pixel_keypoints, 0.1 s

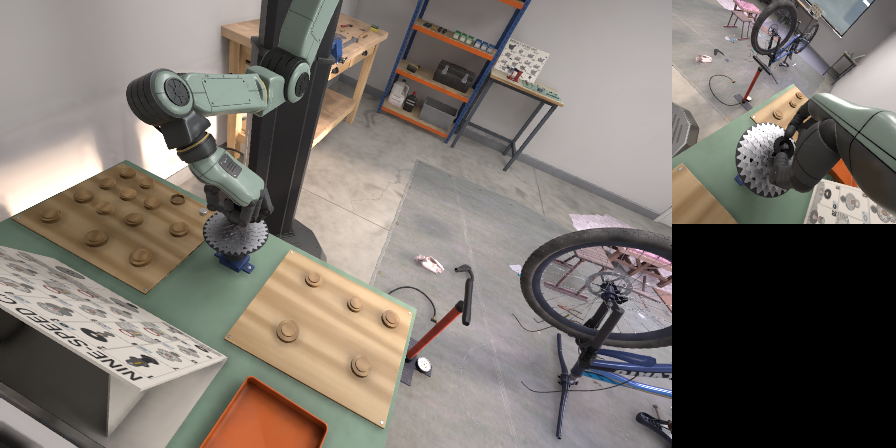R -207 -13 653, -27 68 68, 96 28 10, 17, tips 22 30 129, 23 81 131, 8 52 83, -13 48 74. Base. Camera 637, 26 -68 -68

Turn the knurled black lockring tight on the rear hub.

R405422502397486506406493498t501506498i501492497m500500497r500501497 B500500500
